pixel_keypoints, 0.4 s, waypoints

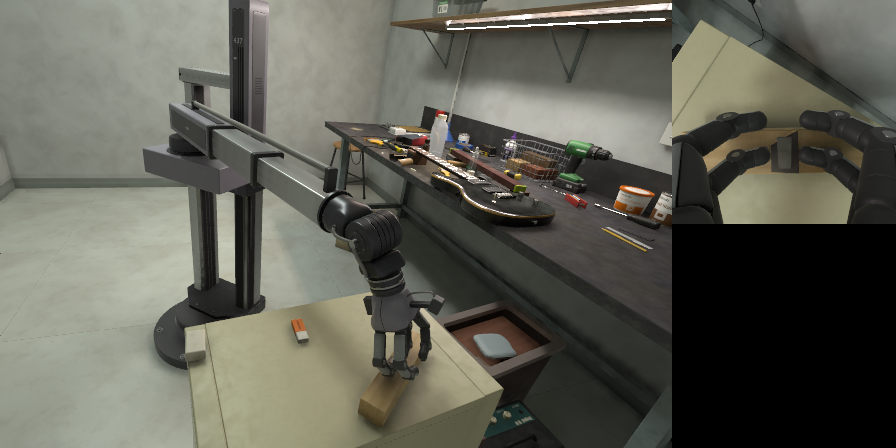R 130 251 624, 28 95 17, -54 30 -79, 26, tips 18 -21 131, 18 21 131, -18 21 131, -18 -21 131. Camera 520, 11 -90 -42

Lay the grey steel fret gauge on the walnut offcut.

R541598528570679506560700513t500500500i500501500m500500500r500500500
